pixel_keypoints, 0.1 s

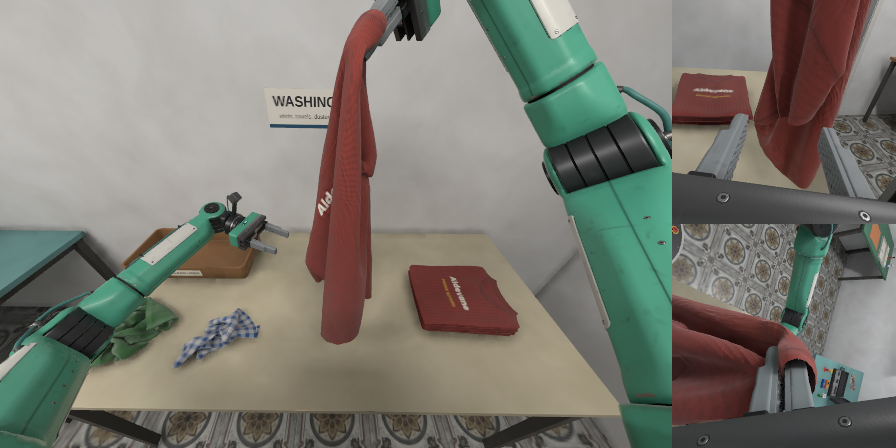R 34 -227 285, -60 80 3, -50 -34 -80, 3. L -162 50 636, 93 33 -13, -31 59 -74, 60. Base. Head 0 38. Camera 1609, 0 -79 -62

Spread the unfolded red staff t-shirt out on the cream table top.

R583128499529243493523221505 L405504500 B500500500 E500499
